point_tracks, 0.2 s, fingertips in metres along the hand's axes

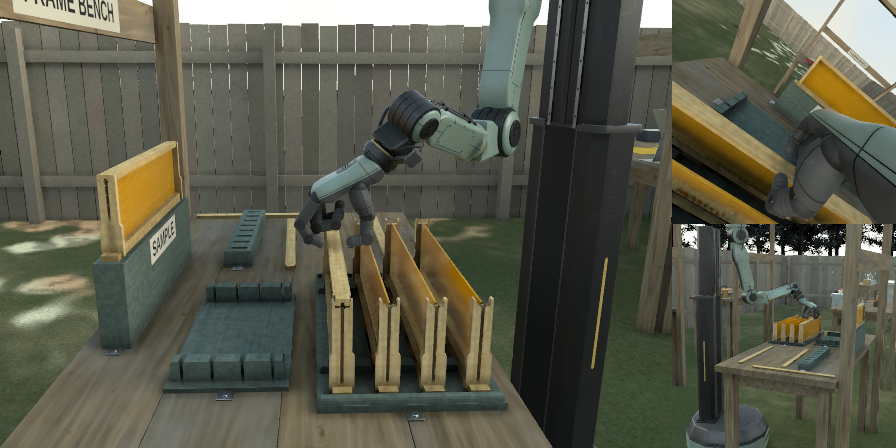R -3 42 1010, -5 97 25, -100 -4 -5, 21, tips 23 27 128, 23 83 130, 8 53 82, -13 50 72. Base. Camera 440, 0 -97 -26
0: (337.0, 178.8, 0.980)
1: (345.3, 247.4, 1.011)
2: (321.5, 246.5, 1.009)
3 thumb: (0.023, 0.027, 0.128)
4 index: (0.023, 0.083, 0.130)
5 middle: (0.008, 0.053, 0.082)
6 ring: (-0.013, 0.050, 0.072)
base: (0.000, 0.000, 0.000)

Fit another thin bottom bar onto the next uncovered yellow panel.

0: (336.2, 163.3, 0.991)
1: (344.5, 231.6, 1.023)
2: (320.4, 230.7, 1.020)
4 index: (0.023, 0.085, 0.130)
5 middle: (0.008, 0.052, 0.088)
6 ring: (-0.013, 0.048, 0.079)
